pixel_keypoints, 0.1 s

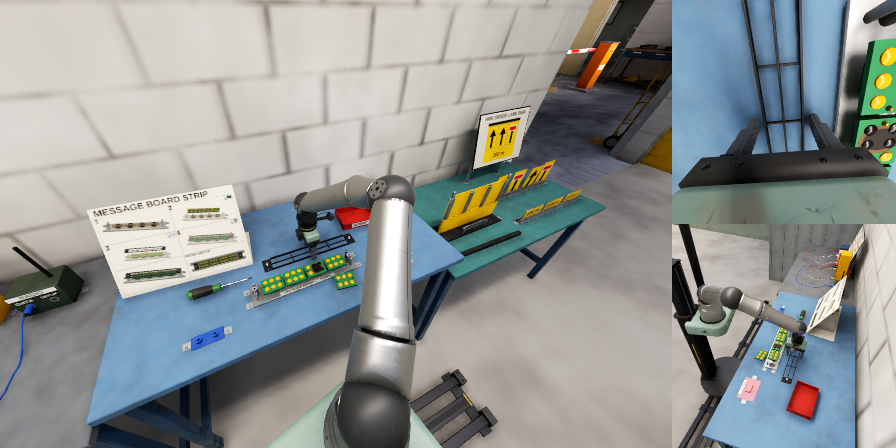R -101 101 950, 0 76 65, 42 59 -69, 72. Base. Camera 713, 0 -75 -66

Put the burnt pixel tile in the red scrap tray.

R471501495470523496478546495 B500500500
